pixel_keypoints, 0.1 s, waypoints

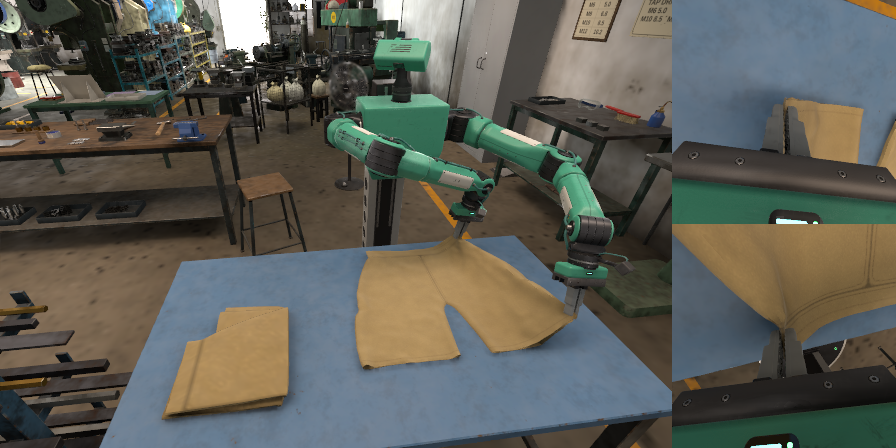R 447 40 1214, -16 84 51, -98 -7 -19, 4. L 601 220 847, -10 98 18, -98 -7 -18, 4. Base. Camera 1564, -1 -84 -54

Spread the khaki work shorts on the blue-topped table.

R628462484618506484614506486 L738537465724607464729608463 B500500500
